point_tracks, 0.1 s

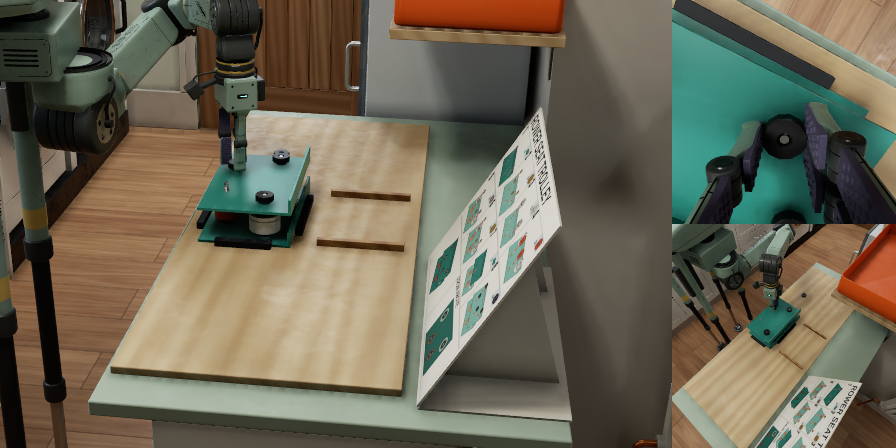R -169 -115 1904, -2 91 42, -35 -40 85, 27. Base. Camera 796, 2 -91 -42
0: (234.6, 87.9, 1.854)
1: (239.3, 160.4, 1.884)
2: (231.7, 150.8, 1.924)
base: (0.000, 0.000, 0.000)

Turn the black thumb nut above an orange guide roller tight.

0: (235.2, 87.8, 1.854)
1: (236.5, 159.6, 1.887)
2: (235.5, 151.4, 1.921)
